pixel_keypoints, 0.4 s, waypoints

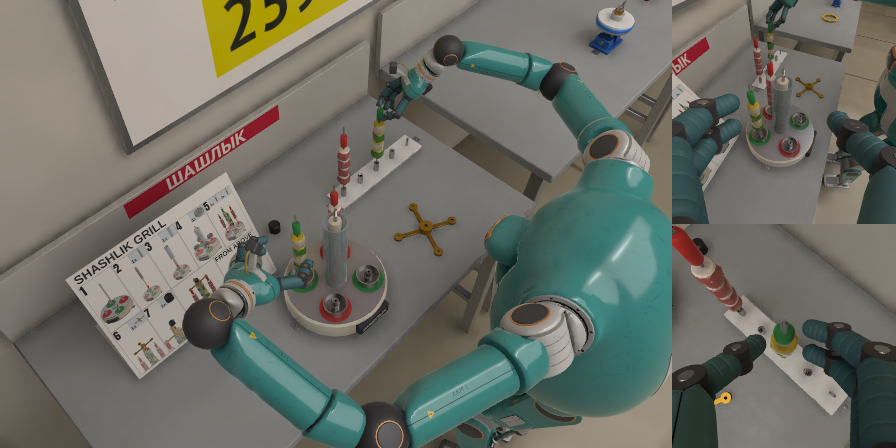R 128 -299 1592, -59 48 65, 0 -80 60, 30, tips 0 -24 145, 12 23 146, -12 23 146. L -92 56 1061, 38 -36 85, 90 34 -26, 73, tips 0 45 146, 12 -44 147, -12 -44 147. Base. Camera 1334, 0 -60 -80

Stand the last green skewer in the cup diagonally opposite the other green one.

R574291506545345504544322507t500499500i500500500m500500501 L412593500471562499423532500t500500500i500500500m500500500 B500500500
